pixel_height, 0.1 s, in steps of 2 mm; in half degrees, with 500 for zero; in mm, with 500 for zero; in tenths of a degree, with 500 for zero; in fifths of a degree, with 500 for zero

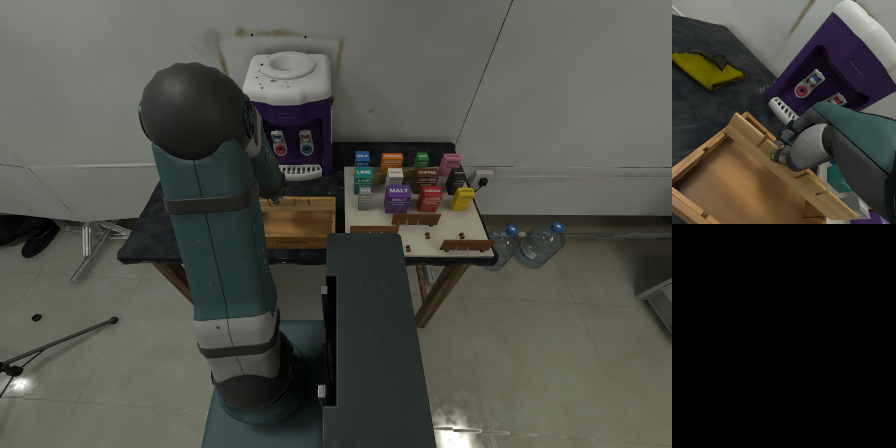R -178 644 595, -3 100 8, -6 -8 100, 0, tips 16 40 124, 23 54 125, 6 53 125. Base. Head -90 52. Camera 1533, 0 79 61, 100 0 0

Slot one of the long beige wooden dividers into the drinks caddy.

R277201440t501515495i499492497m500493496 B500500500 E501500
